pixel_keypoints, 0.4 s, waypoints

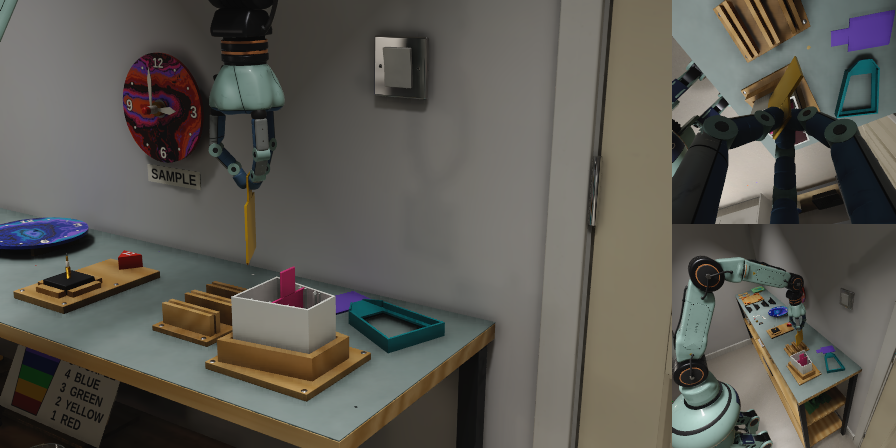R -112 -60 1122, 2 96 28, 100 0 -5, 0, tips 0 -8 146, 5 4 146, -5 4 145. Base. Camera 472, -1 -96 -27

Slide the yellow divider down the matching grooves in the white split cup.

R426304444409446460453454427t500533475i464478459m538477459 B500500500
